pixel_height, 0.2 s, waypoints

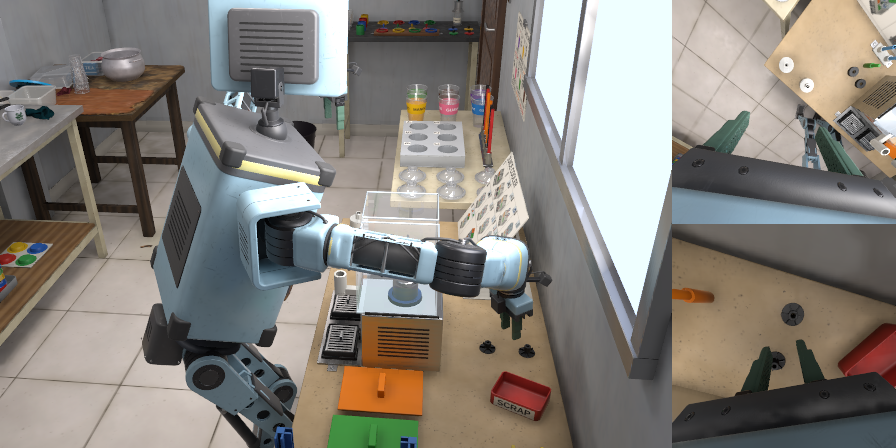R 393 1038 1273, 11 99 4, 37 0 -93, 34. L -28 708 1859, 0 100 0, 35 0 -94, 92. Base. Camera 1109, -2 50 87, 100 3 0

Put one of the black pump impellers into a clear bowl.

R520329069498529507500 L333118402 B500500500
